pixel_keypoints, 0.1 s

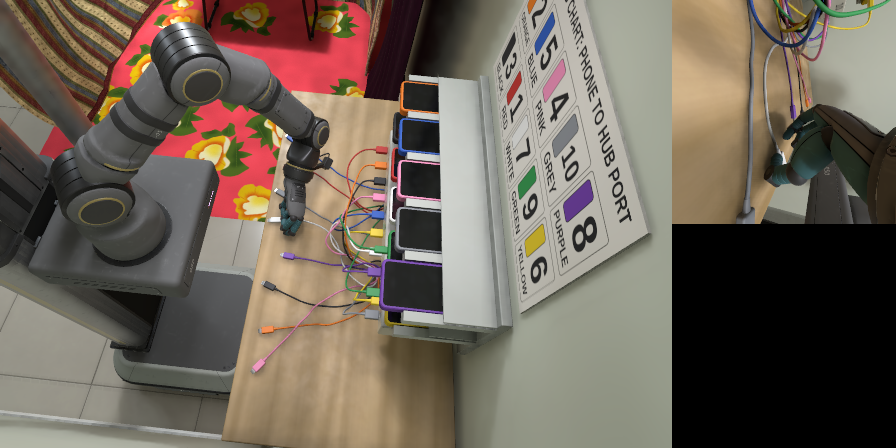R -119 1 931, -52 53 67, 18 83 -52, 15, tips 14 19 90, 14 56 91, 6 36 62. Base. Camera 832, 4 -46 -89

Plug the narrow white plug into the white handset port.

R471450493445489492447505495t501502500i500500500m500500501 B500500500
